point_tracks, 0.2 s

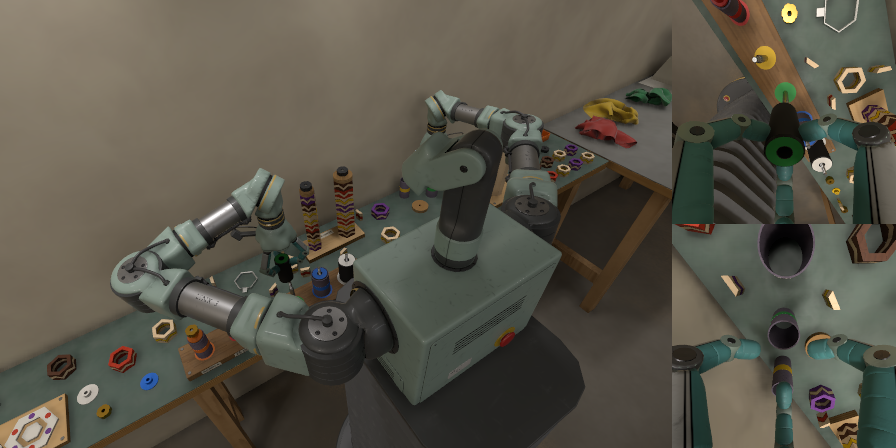R 334 -191 1335, 7 72 69, -48 63 -61, 53, tips 0 -35 136, 30 17 135, -30 17 135. L -131 101 953, 7 72 69, -51 -57 64, 32, tips 0 25 132, 21 -11 132, -21 -11 131. Base. Camera 924, -7 -72 -69
0: (434.2, 138.5, 1.252)
1: (433.8, 162.8, 1.357)
2: (427.0, 174.1, 1.312)
3: (0.000, -0.035, 0.136)
4: (0.030, 0.017, 0.135)
5: (-0.030, 0.017, 0.135)
10: (273.8, 229.4, 0.870)
11: (278.2, 256.8, 0.970)
12: (287.1, 270.1, 0.937)
13: (0.000, 0.025, 0.132)
14: (0.021, -0.011, 0.132)
15: (-0.021, -0.011, 0.131)
base: (0.000, 0.000, 0.000)

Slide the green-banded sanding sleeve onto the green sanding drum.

0: (436.8, 142.0, 1.261)
1: (436.3, 165.9, 1.366)
2: (429.4, 177.3, 1.321)
5: (-0.030, 0.018, 0.135)
10: (276.8, 232.4, 0.881)
11: (282.0, 261.0, 0.976)
12: (288.4, 270.4, 0.952)
13: (0.000, 0.019, 0.129)
14: (0.015, -0.006, 0.128)
15: (-0.014, -0.007, 0.127)
